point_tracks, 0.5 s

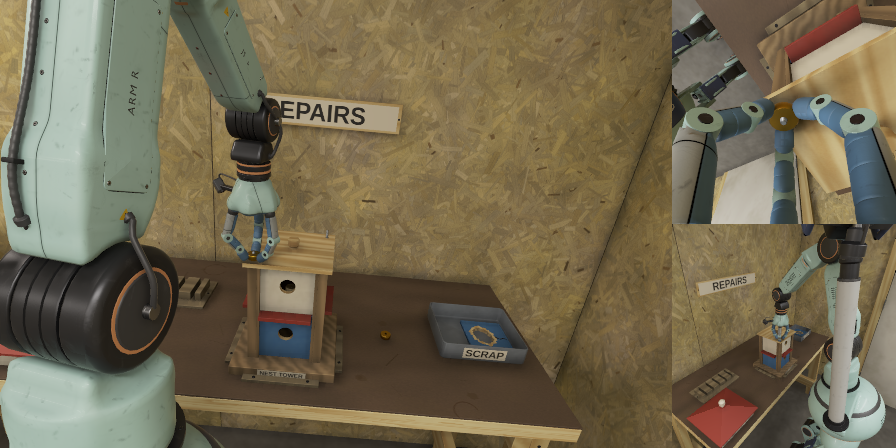R -158 55 752, -8 92 37, 88 -11 47, 19, tips 0 -18 146, 16 8 146, -15 9 146. Base. Camera 610, 9 -92 -37
0: (253.0, 191.9, 0.707)
1: (243.0, 252.8, 0.743)
2: (262.7, 249.9, 0.761)
3: (0.000, -0.018, 0.146)
4: (0.016, 0.008, 0.146)
5: (-0.015, 0.009, 0.146)
base: (0.000, 0.000, 0.000)

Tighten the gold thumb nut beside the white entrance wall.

0: (253.2, 191.8, 0.707)
1: (247.9, 249.7, 0.756)
2: (258.0, 253.1, 0.747)
3: (0.000, -0.004, 0.140)
4: (-0.004, 0.002, 0.136)
5: (0.000, -0.004, 0.136)
